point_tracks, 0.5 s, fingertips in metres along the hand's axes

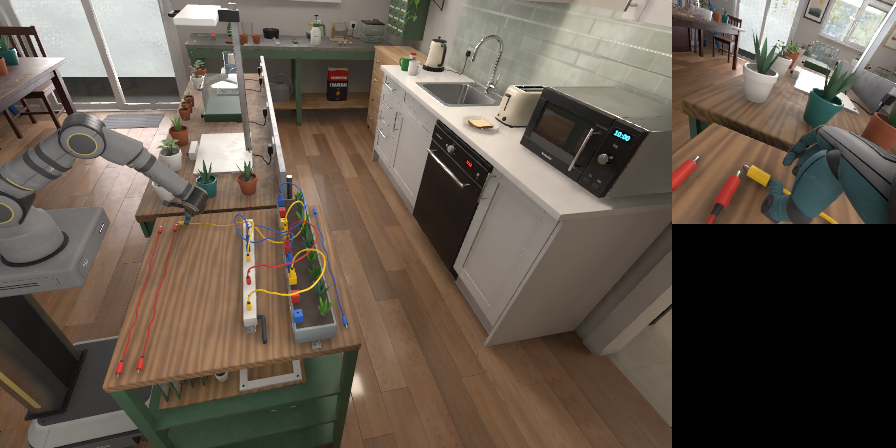R -537 -17 1196, -46 70 54, -4 -63 78, 12, tips 15 22 90, 14 57 92, 5 37 63. Base. Camera 1595, 6 -78 -63
0: (194.9, 193.6, 1.131)
1: (185.8, 221.1, 1.184)
2: (188.5, 215.6, 1.209)
3 thumb: (0.015, 0.022, 0.090)
4 index: (0.014, 0.057, 0.092)
5 middle: (0.005, 0.037, 0.063)
base: (0.000, 0.000, 0.000)

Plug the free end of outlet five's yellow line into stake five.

0: (192.2, 199.7, 1.146)
1: (183.4, 226.6, 1.198)
2: (186.2, 221.0, 1.224)
3 thumb: (0.015, 0.022, 0.091)
4 index: (0.014, 0.058, 0.092)
